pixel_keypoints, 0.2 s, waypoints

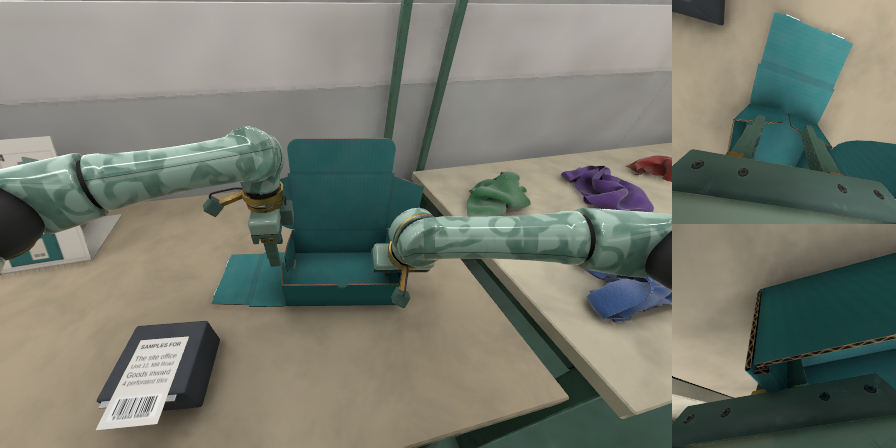R 129 109 576, -1 42 91, -100 0 -1, 9. L -125 53 513, 0 75 66, -10 -65 75, 52. Base. Head 0 41. Camera 1282, 0 -76 -65

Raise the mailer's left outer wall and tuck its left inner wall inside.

R567546511558569510549569510 L412462506424518494427548514 B500499500 E499500
